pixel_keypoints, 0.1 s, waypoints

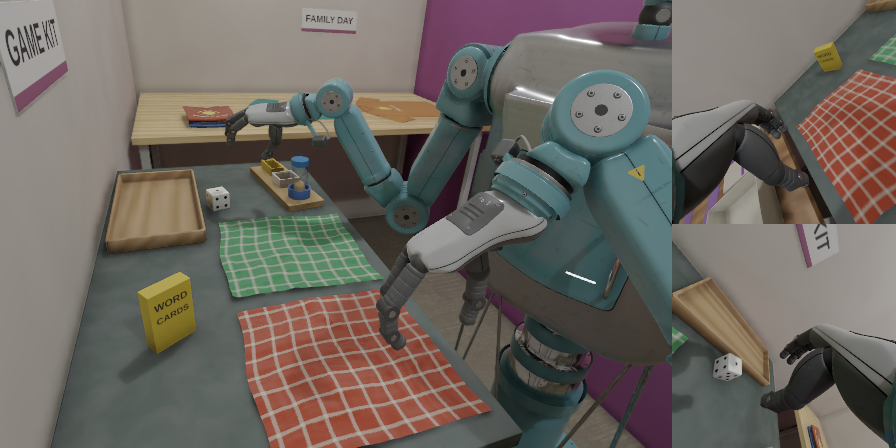R -190 -167 904, -50 56 66, -86 -36 -35, 62, tips 15 8 125, 21 85 126, 4 85 125. L 94 95 407, -6 89 45, 94 -10 34, 70, tips 15 -5 125, 21 -89 126, 4 -89 125. Base. Camera 425, 7 -88 -46

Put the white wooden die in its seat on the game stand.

R420321497422400489389376510t500501500i500500500m500500500 L617476499634629501552655497t500500500i500500500m500500500
